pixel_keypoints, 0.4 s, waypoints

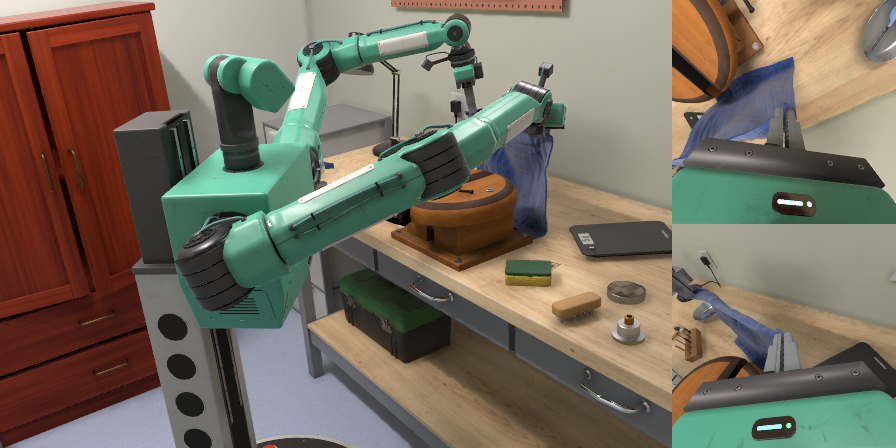R 479 -222 1583, 42 12 90, 90 7 -43, 3. L 360 -305 1821, 27 89 38, 21 -43 88, 4. Camera 1536, -11 -92 -38

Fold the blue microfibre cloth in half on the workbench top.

R707373528713380524726381521 L645283522652346520651349524
